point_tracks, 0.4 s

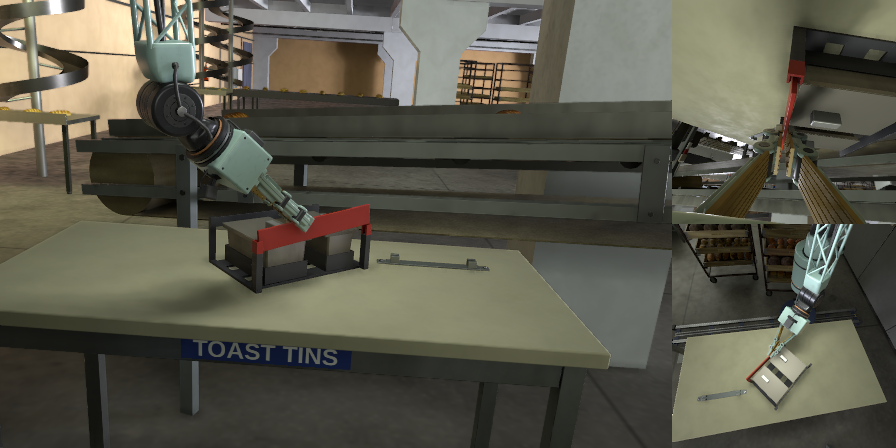R -71 -10 1097, 57 52 64, -62 -25 75, 4. Base. Camera 423, 6 -96 -27
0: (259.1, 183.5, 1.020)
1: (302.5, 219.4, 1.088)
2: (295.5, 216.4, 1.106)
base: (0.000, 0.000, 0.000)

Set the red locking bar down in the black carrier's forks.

0: (260.1, 186.8, 1.023)
1: (304.6, 225.4, 1.083)
2: (292.5, 220.2, 1.115)
